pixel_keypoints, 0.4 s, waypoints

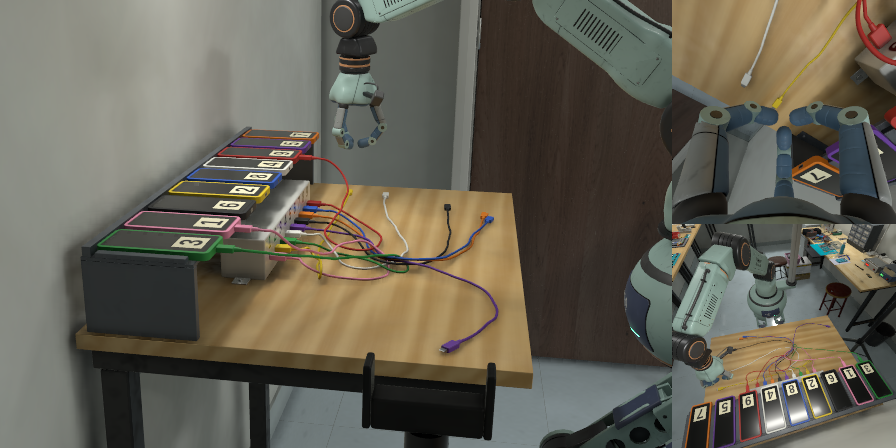R 34 -152 1647, -1 94 35, -100 -2 3, 15, tips 0 -16 133, 13 8 132, -13 8 133. Base. Camera 474, 1 -95 -31

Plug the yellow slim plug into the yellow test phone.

R511309522521397521500396522t500500500i500500500m500500500
